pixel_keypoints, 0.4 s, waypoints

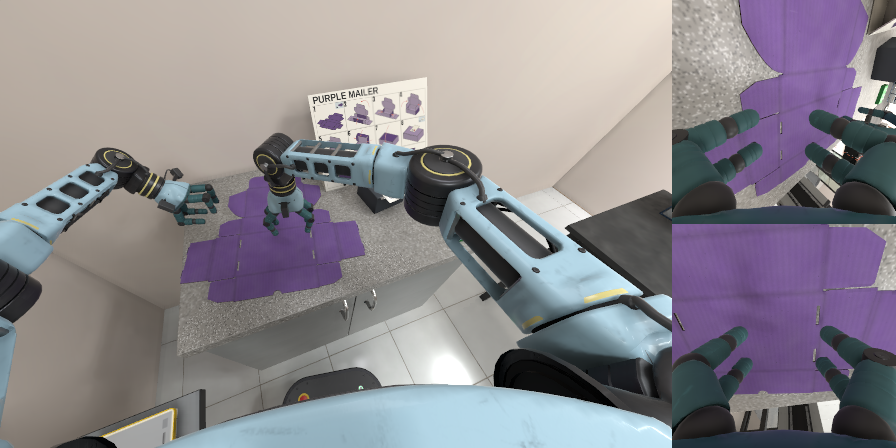R -122 4 616, -1 64 77, 99 -9 9, 69, tips 19 -43 130, 19 43 129, -19 43 129, -19 -43 129. L -347 -31 633, 61 40 69, 77 -48 -41, 41, tips 19 29 113, 19 -29 113, -19 -29 113, -19 29 113. Base. Camera 563, 0 -61 -79

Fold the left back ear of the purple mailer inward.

R445453496436503500469496502t500500500i500500500r500500500 L330451500382475503373489497t500500500i500500500m500500500r500500500 B500500500
